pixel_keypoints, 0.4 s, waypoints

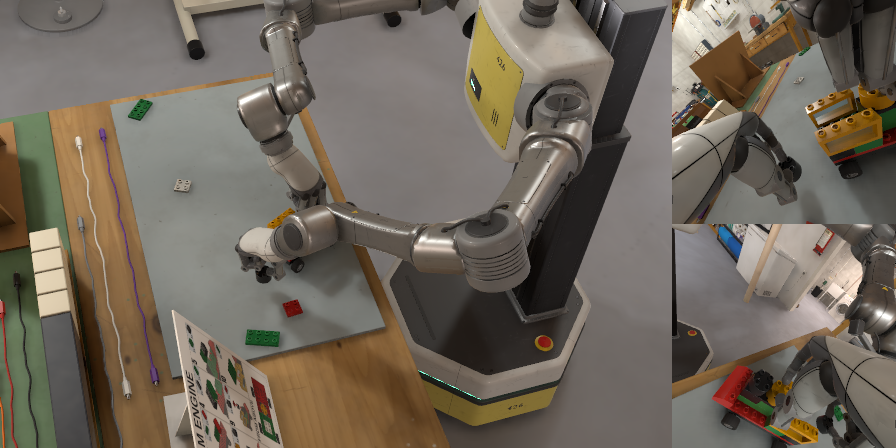R -60 -32 1865, -3 65 76, 71 55 -44, 7, tips 17 35 122, 18 67 123, 7 49 68, -11 46 61. L -142 91 1821, -4 65 76, 87 40 -30, 6, tips 17 -35 123, 18 -66 124, 7 -48 68, -11 -46 60. Base. Camera 1518, 4 -65 -76

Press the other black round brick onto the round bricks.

R460381501456438502465452499t499496500i500503500m500499506r500499506 L437451476444514479433513475t501491497i502508496m500500500r500501501 B500500500
